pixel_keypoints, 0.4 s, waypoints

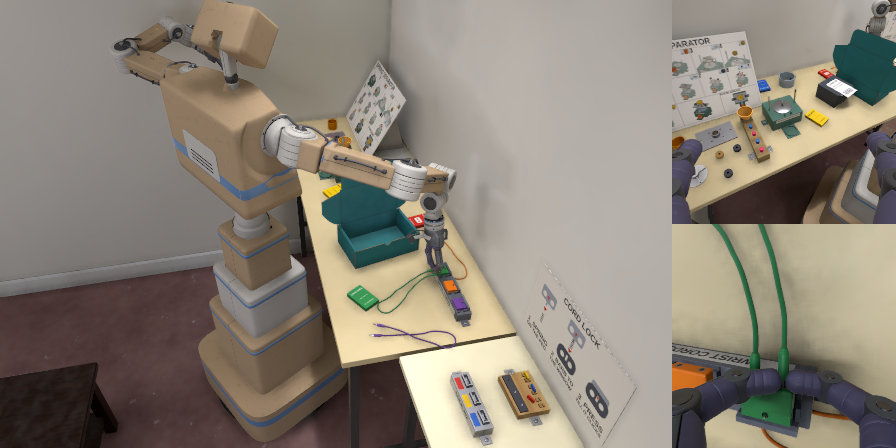R 303 143 1603, 7 91 41, -19 -39 90, 2, tips 0 -10 130, 0 9 130. L -352 -580 1939, 86 51 7, -26 55 -79, 126, tips 0 75 146, 0 -74 147. Base. Camera 1159, -3 -78 -63

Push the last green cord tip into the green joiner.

R594516500595570503594567497t500508495i500486493 L379243500399278500414259500 B500500500
